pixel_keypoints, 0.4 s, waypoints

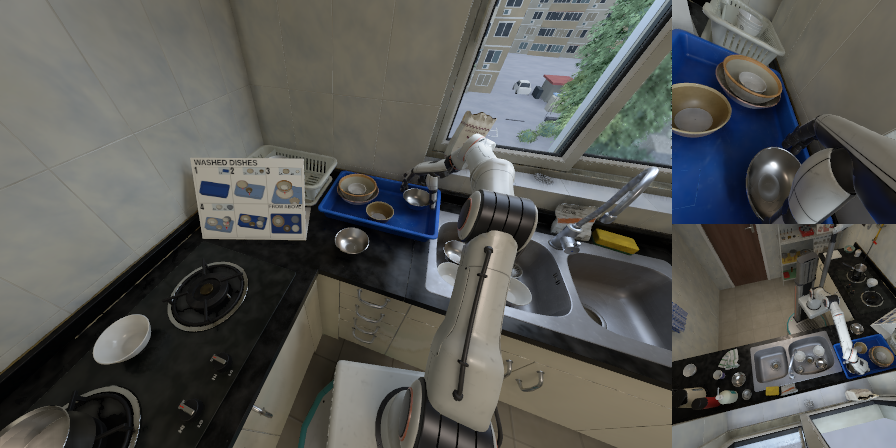R 352 -120 962, 0 71 71, -56 -58 58, 133, tips 21 -11 177, 34 144 178, 9 143 178, -14 58 91, -30 55 85. Base. Camera 1480, 0 -70 -71

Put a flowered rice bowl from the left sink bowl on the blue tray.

R600414434606467437576439443t500500500i500500500m500499500r500500502l501500500 B500500500
